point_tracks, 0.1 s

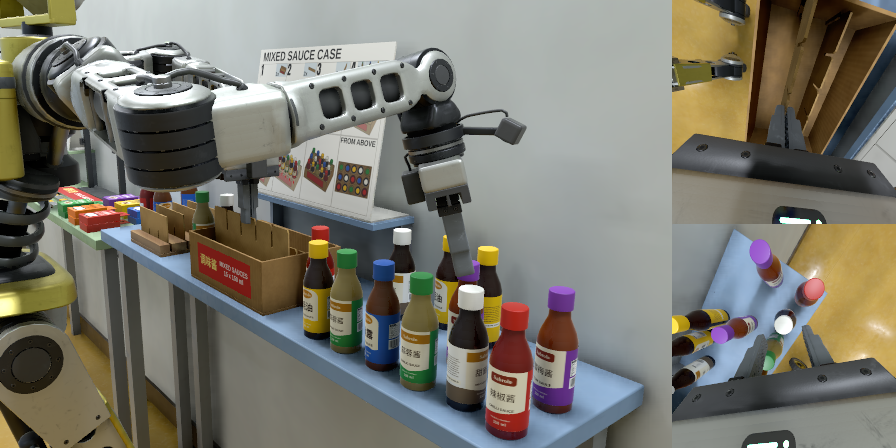R 146 39 725, 25 95 19, -12 22 -97, 50. L -162 -14 1151, 0 97 23, 78 -14 60, 2. Base. Camera 390, 0 -97 -23
0: (437.3, 157.0, 0.702)
1: (458.1, 248.7, 0.758)
2: (462.5, 265.2, 0.691)
10: (245.4, 150.7, 1.124)
11: (252.6, 214.7, 1.158)
12: (242.4, 216.2, 1.144)
base: (0.000, 0.000, 0.000)

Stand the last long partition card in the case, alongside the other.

0: (437.1, 157.2, 0.702)
1: (457.9, 248.9, 0.758)
2: (462.3, 265.4, 0.691)
10: (245.7, 161.5, 1.128)
11: (252.5, 224.9, 1.162)
12: (243.2, 226.5, 1.150)
